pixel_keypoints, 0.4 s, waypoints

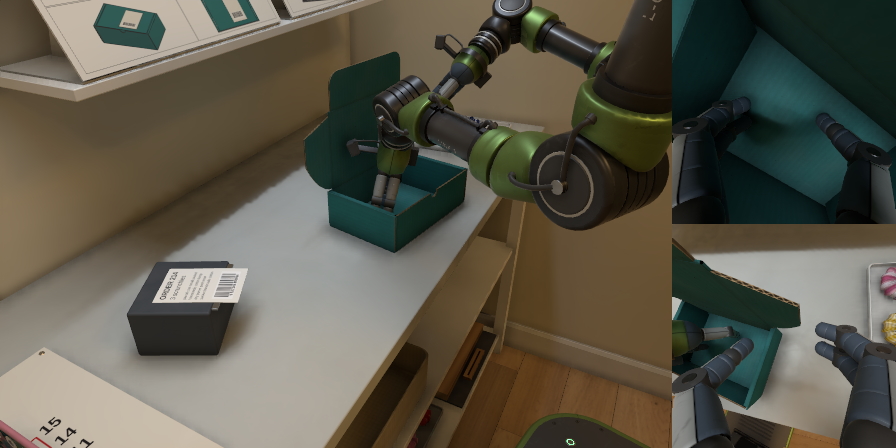R 186 -229 1069, -59 63 51, 32 -39 86, 67, tips 0 -42 143, 12 41 143, -12 42 143. L 87 -28 996, -14 85 51, 18 -48 86, 72, tips 0 45 146, 12 -44 147, -12 -44 147. Base. Camera 1289, -4 -86 -51

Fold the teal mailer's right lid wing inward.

R625244511584322497584312496t500500500i500500500m500500500 L557398505547469502543501507t500501501i500500500m500506501 B500500500
